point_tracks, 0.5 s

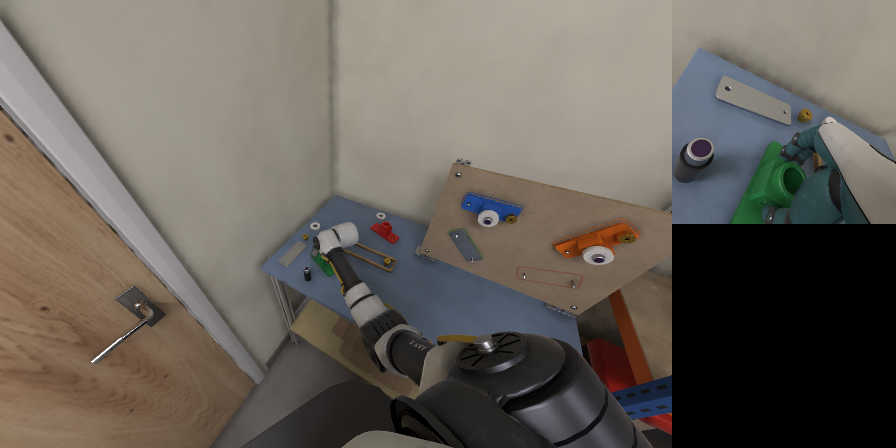R -50 130 878, 0 74 67, -62 -53 58, 40, tips 15 19 124, 23 74 125, 6 74 125, -10 40 60, -21 40 54. Base. Head -30 42. Camera 1544, 0 -74 -67
0: (321.0, 234.5, 0.797)
1: (326.9, 260.9, 0.861)
2: (318.0, 251.4, 0.896)
3: (0.015, 0.019, 0.124)
4: (0.023, 0.074, 0.125)
5: (0.006, 0.074, 0.125)
6: (-0.010, 0.040, 0.060)
7: (-0.021, 0.040, 0.054)
base: (0.000, 0.000, 0.000)
head: (-0.521, 0.732)

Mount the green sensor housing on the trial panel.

0: (320.9, 230.5, 0.785)
1: (325.8, 256.4, 0.852)
2: (318.9, 249.3, 0.879)
3: (0.018, 0.052, 0.114)
4: (0.022, 0.056, 0.121)
5: (0.005, 0.057, 0.120)
6: (-0.010, 0.041, 0.057)
7: (-0.021, 0.040, 0.052)
